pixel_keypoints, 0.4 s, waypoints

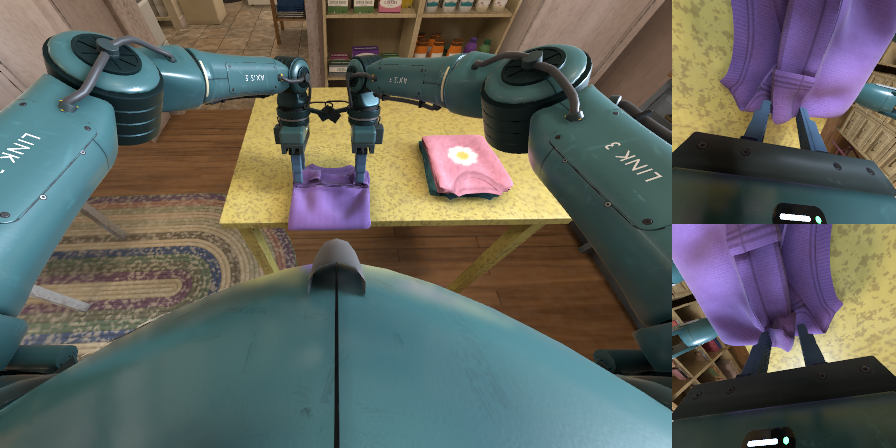R 58 -126 611, 0 77 64, 2 -64 77, 38. L -89 -125 612, 0 77 64, -3 64 -77, 37. Base. Head 0 56. Camera 1280, 0 -56 -83

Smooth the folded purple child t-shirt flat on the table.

R527346494523429510522407511 L458347492461429508465408509 B500500499 E500499
